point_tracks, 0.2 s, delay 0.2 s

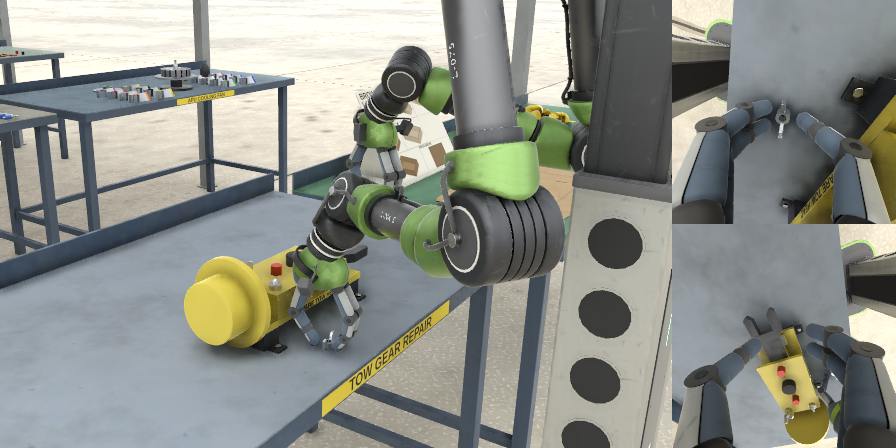R 68 -59 1367, -2 95 32, 66 25 -70, 48, tips 0 -33 145, 12 32 147, -12 32 146. L -14 179 1172, 8 96 28, -92 -3 38, 27, tips 0 23 146, 12 -21 146, -12 -21 147. Base. Camera 565, 2 -95 -32
0: (374.3, 127.0, 1.329)
1: (359.4, 187.3, 1.391)
2: (385.0, 195.3, 1.343)
3: (0.000, -0.033, 0.145)
4: (0.012, 0.032, 0.147)
5: (-0.012, 0.032, 0.146)
10: (319.3, 264.7, 1.138)
11: (312.4, 334.5, 1.181)
12: (339.8, 337.2, 1.163)
13: (0.000, 0.023, 0.146)
14: (0.012, -0.021, 0.146)
15: (-0.012, -0.021, 0.147)
base: (0.000, 0.000, 0.000)

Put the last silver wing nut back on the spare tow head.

0: (374.3, 127.0, 1.329)
1: (359.2, 187.2, 1.391)
2: (385.0, 195.4, 1.343)
4: (0.012, 0.032, 0.146)
5: (-0.012, 0.031, 0.146)
10: (319.4, 265.5, 1.139)
11: (315.1, 335.5, 1.180)
12: (337.2, 337.7, 1.166)
13: (0.000, 0.017, 0.145)
14: (0.012, -0.017, 0.146)
15: (-0.012, -0.016, 0.147)
